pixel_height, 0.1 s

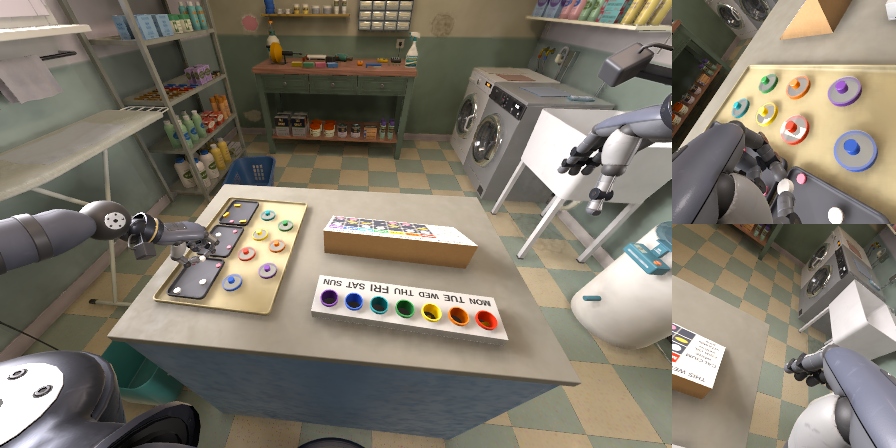R 385 214 327, 0 100 0, 34 0 94, 96, tips 15 -12 123, 21 106 124, 4 106 125, -13 107 122, -28 104 102. L -342 493 407, 0 100 0, -66 0 -75, 4, tips 18 -33 106, 19 -59 108, 6 -45 63, -10 -41 57, -21 -41 51. Base. Head 20 42. Camera 553, 0 67 74, 100 0 0

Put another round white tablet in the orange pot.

R580184339 L220259068500498500496t500496498i501505497m500500500r500498499l500499499 B500500500
